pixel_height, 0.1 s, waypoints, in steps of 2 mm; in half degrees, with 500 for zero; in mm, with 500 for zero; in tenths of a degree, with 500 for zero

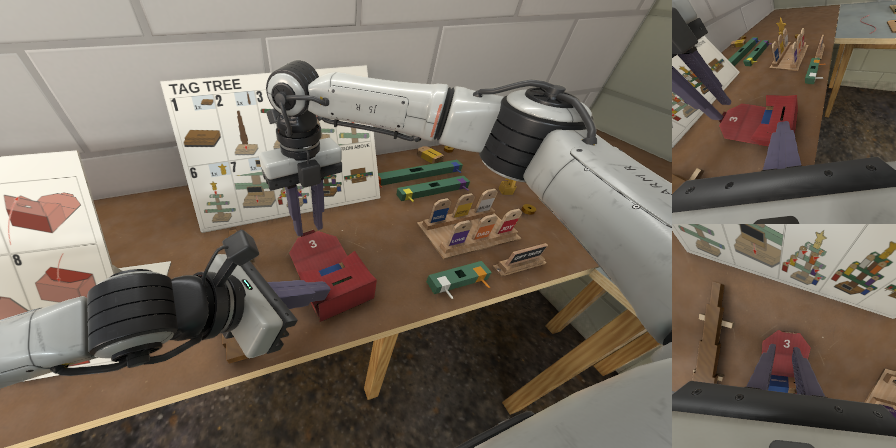R -56 391 414, 1 100 -1, 91 0 42, 31. L -26 391 259, 59 63 51, 65 1 -76, 0. Base. Camera 1245, 0 68 73, 100 0 0

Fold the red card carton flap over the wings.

R301221419502501500483 L319293424499500501501 B500500500
